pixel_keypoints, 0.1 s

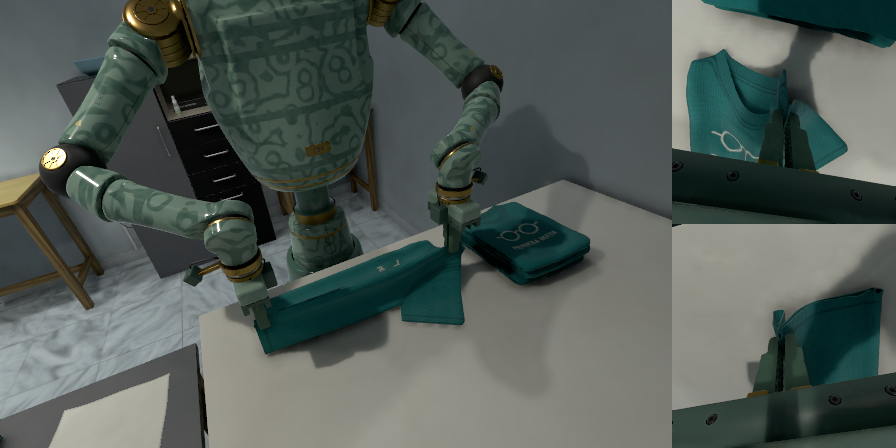R -138 181 654, 14 84 53, -37 -45 81, 5. L 254 47 762, 14 83 53, 37 45 -81, 4. Base. Camera 1311, -14 -84 -53

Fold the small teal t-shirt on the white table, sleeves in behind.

R405552498425635495421619502 L612444499615522496606512503 B500500500
